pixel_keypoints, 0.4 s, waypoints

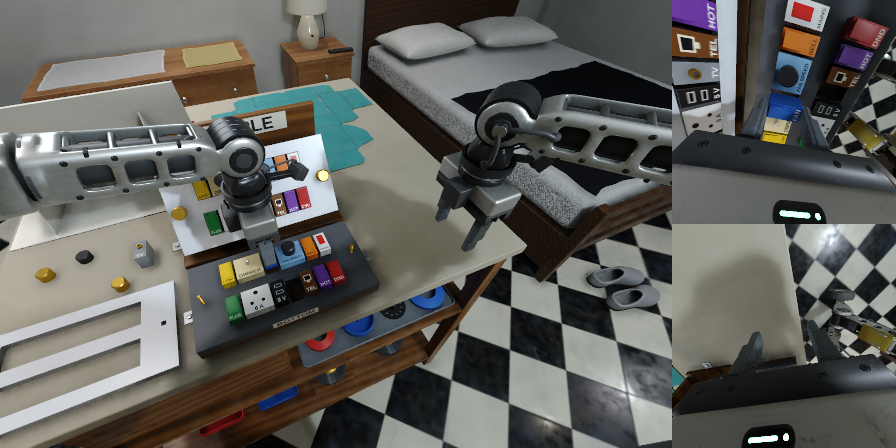R 205 8 512, 0 66 75, 40 69 -61, 62. L -126 43 534, 1 67 74, 39 68 -62, 43. Base. Head -8 48. Camera 505, 0 -66 -75

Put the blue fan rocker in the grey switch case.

R643423500 L416468518434556521427524509 B500500500
